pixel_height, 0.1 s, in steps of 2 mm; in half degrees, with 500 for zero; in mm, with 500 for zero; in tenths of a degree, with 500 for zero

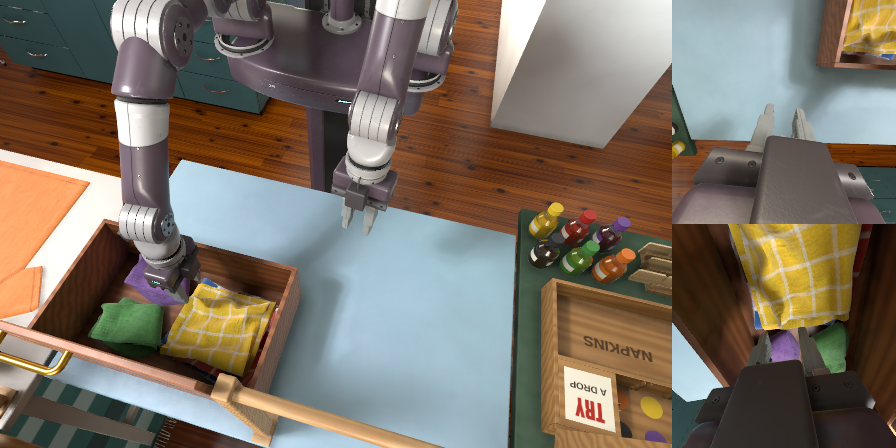R -288 755 341, -1 100 -4, -27 -4 -96, 40. L 48 613 403, -6 99 -14, -92 1 40, 28. Base. Camera 1657, 1 84 55, 100 -1 0

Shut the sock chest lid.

R178280464497500501500 L357221522 B500500500
